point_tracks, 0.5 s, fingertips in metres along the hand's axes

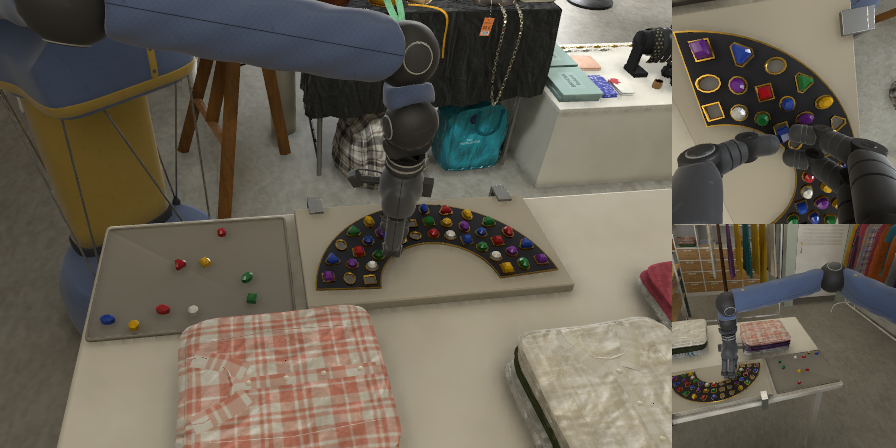R 101 23 1026, -2 64 77, 16 -76 63, 6, tips 0 -16 159, 15 14 160, -15 9 159. Base. Camera 725, 3 -75 -66
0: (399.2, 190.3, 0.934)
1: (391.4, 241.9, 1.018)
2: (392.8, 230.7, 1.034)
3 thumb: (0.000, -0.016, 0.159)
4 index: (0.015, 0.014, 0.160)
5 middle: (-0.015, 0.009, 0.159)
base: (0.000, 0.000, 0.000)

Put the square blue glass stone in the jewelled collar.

0: (398.4, 194.1, 0.939)
1: (391.6, 244.0, 1.025)
2: (393.3, 235.3, 1.038)
3 thumb: (0.000, -0.013, 0.157)
4 index: (0.015, 0.010, 0.158)
